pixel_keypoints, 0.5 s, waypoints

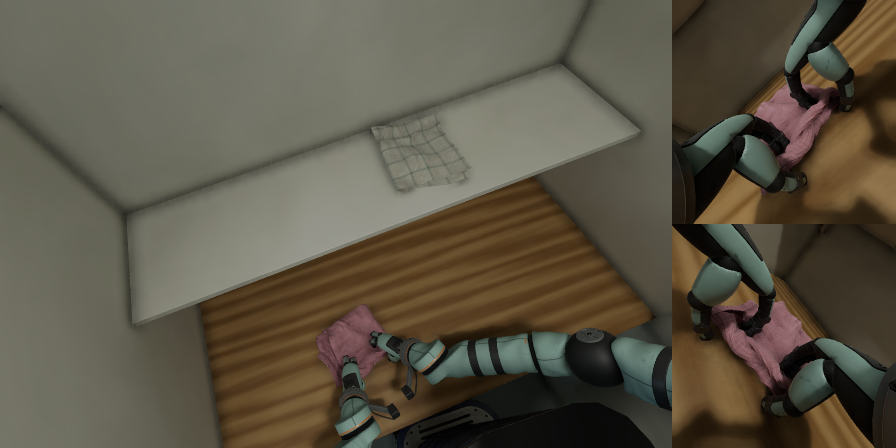R 123 332 944, -4 52 85, -73 -60 33, 40, tips 13 13 104, 18 66 105, 4 66 105. L 53 385 922, 17 38 91, 32 85 -41, 40, tips 13 -13 104, 18 -66 105, 3 -65 105. Base. Camera 1003, -11 -51 -85

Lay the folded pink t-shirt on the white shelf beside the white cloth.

R553670505553697505539678502t500507500i500491500m500500500 L513724504522737507517711499t499492500i500510500m500508500 B500500500
